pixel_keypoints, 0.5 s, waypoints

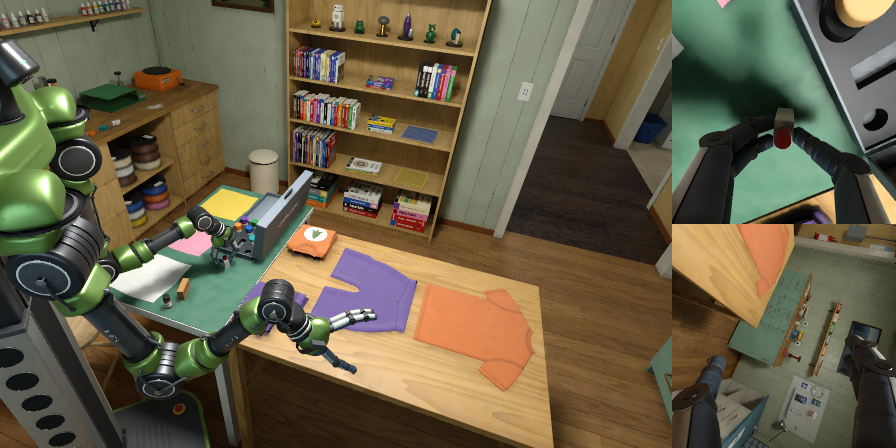R 57 280 944, 92 21 34, 29 -94 -19, 126, tips 0 -75 146, 12 74 147, -12 74 147. L -433 142 1567, -6 81 59, 83 -28 48, 15, tips 0 16 145, 12 -17 147, -12 -17 146. Base. Camera 1895, 6 -81 -58

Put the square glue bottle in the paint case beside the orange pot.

R476665500 L387509493392544491386546496t500493497i500507497m500507498 B500500500
